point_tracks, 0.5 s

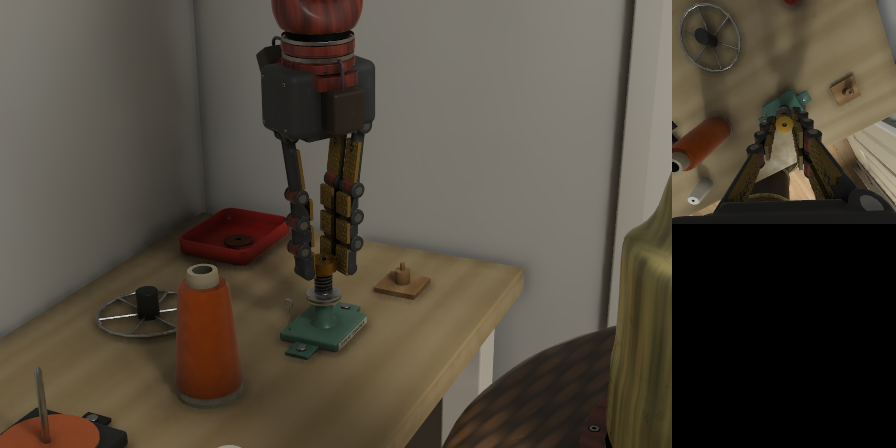R -13 26 1034, 1 92 38, 82 -23 52, 24. Base. Camera 496, -1 -93 -38
0: (318.4, 126.7, 0.989)
1: (300.9, 256.8, 1.023)
2: (339.9, 245.6, 1.046)
base: (0.000, 0.000, 0.000)

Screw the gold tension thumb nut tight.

0: (320.0, 126.5, 0.988)
1: (297.8, 258.1, 1.019)
2: (345.9, 244.2, 1.048)
